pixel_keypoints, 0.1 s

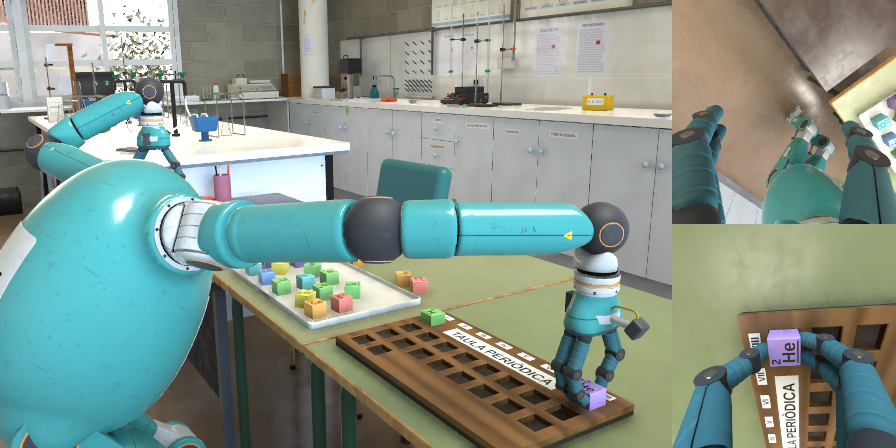R 362 234 925, 3 97 24, -88 14 -46, 29, tips 0 -23 145, 12 23 146, -12 23 146. L -474 -112 1713, 1 97 23, 97 4 -24, 126, tips 0 75 145, 12 -74 147, -12 -74 147. Base. Camera 1251, -2 -97 -23

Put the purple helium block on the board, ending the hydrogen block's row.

R755627501758740497742749504t500509497i500492498m500492498 L318368500
